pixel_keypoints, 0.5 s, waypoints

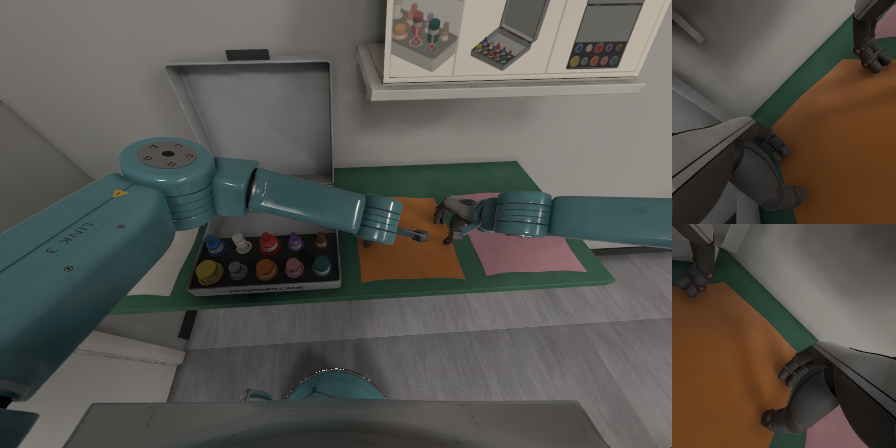R 275 15 575, 0 59 81, -4 -81 59, 47, tips 15 15 125, 21 78 126, 4 77 125. L 75 22 570, 0 58 81, 4 81 -58, 47, tips 15 -16 124, 21 -77 125, 4 -78 125. Base. Camera 489, 0 -59 -81

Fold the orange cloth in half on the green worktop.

R626462506608522513601497497t500505500i501497500m500497500 L534465506530527509527498501t501496500i500504500m501504500 B500500500
